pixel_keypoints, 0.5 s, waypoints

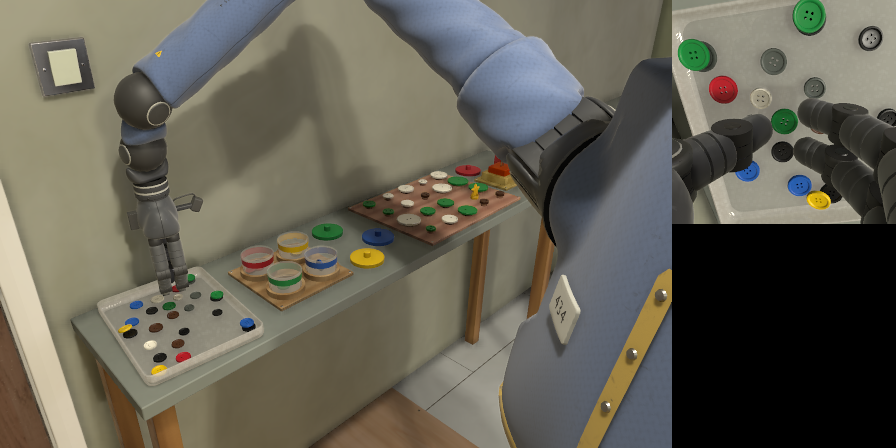R -320 106 1050, 4 89 45, 44 39 -81, 16, tips 0 -20 177, 15 19 178, -15 18 178. Base. Camera 612, -3 -90 -44

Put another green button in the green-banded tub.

R320511502329586504333601500t500500500i500500500m500500500 B500500500
